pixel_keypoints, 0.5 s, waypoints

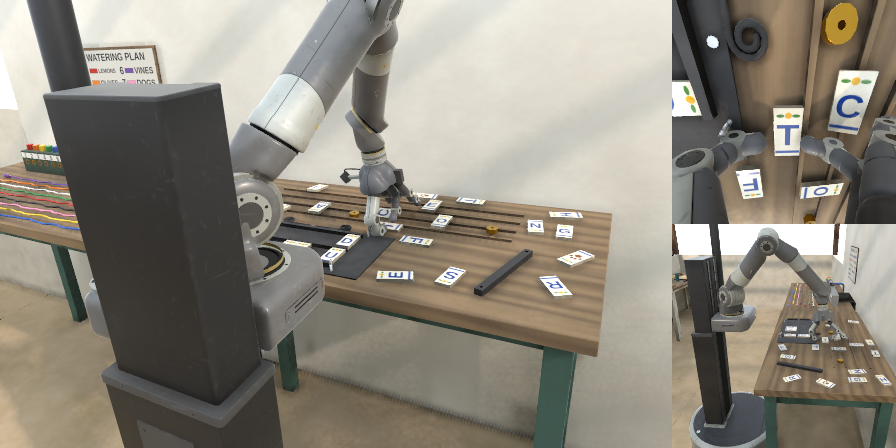R 133 5 1306, 22 89 40, 49 -46 74, 40, tips 0 -33 158, 30 119 162, 0 30 160, -30 123 159. Base. Camera 1382, -6 -92 -38

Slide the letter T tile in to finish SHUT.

R543436503548508505556494501t500500500i500506494m500501500r500502498 B500500500
